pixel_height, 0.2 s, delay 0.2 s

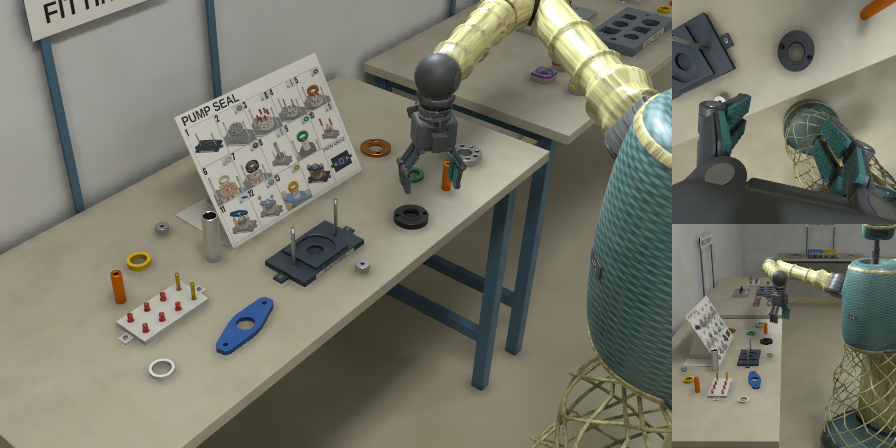R 189 945 1465, 0 100 -1, 98 0 18, 89. Base. Camera 1112, 0 58 81, 100 0 0

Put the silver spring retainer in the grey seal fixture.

R435167136501526500500 B500500500
